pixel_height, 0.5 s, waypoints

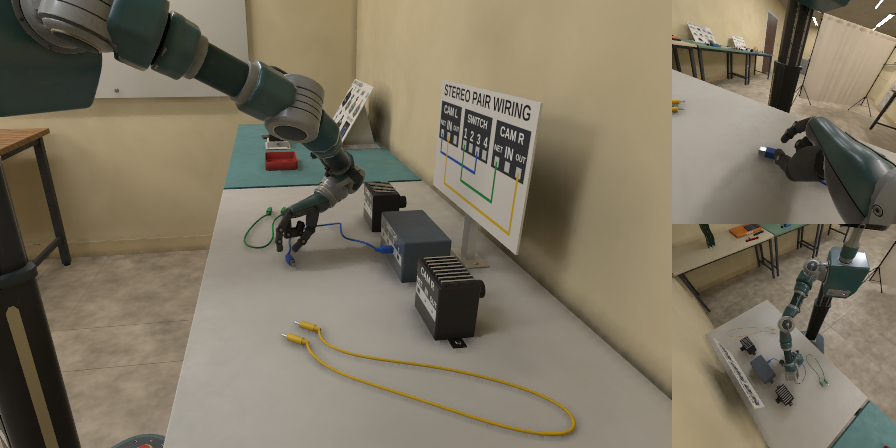R -87 440 941, -11 85 -51, -93 -28 -26, 0, tips 24 53 119, 21 86 125, 5 40 64, -10 38 58, -21 38 54. Base. Camera 463, 0 37 93, 100 0 0

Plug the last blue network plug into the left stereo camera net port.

R297256004500500499501t500501500i500500500m500500500r499500501l501500501 B500500500
